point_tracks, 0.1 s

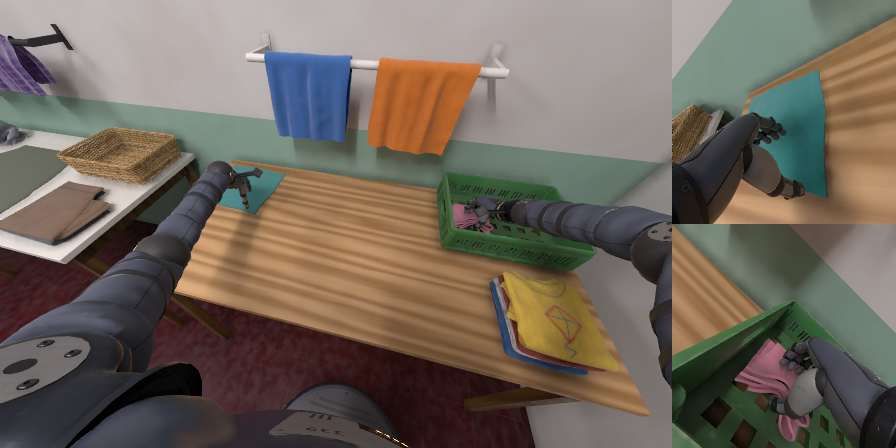R 473 -19 783, 0 51 86, 3 -86 51, 48, tips 15 15 124, 21 79 126, 4 79 126, -13 79 121, -28 81 109. L -350 -108 885, -1 64 77, 19 76 -63, 78, tips 15 0 125, 21 -93 126, 4 -93 125, -13 -94 122, -28 -95 107. Base. Head 14 48. Camera 628, 0 -67 -74
0: (490.8, 196.6, 0.680)
1: (472.9, 226.0, 0.766)
2: (467.5, 209.3, 0.801)
3: (0.015, 0.015, 0.124)
4: (0.021, 0.079, 0.126)
5: (0.004, 0.079, 0.126)
6: (-0.013, 0.079, 0.121)
7: (-0.028, 0.081, 0.109)
10: (236.2, 170.8, 0.792)
11: (245.5, 204.5, 0.854)
12: (247.0, 187.6, 0.915)
13: (0.015, 0.000, 0.125)
14: (0.021, -0.093, 0.126)
15: (0.004, -0.093, 0.125)
16: (-0.013, -0.094, 0.122)
17: (-0.028, -0.095, 0.107)
base: (0.000, 0.000, 0.000)
head: (0.243, 0.839)

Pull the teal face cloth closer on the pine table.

0: (491.5, 196.0, 0.675)
1: (474.5, 227.6, 0.754)
2: (468.2, 210.7, 0.794)
3: (0.015, 0.013, 0.124)
4: (0.021, 0.080, 0.126)
6: (-0.013, 0.080, 0.121)
7: (-0.028, 0.082, 0.109)
10: (236.1, 170.8, 0.792)
11: (245.4, 204.5, 0.854)
12: (246.9, 187.5, 0.915)
16: (-0.013, -0.093, 0.121)
head: (0.240, 0.839)
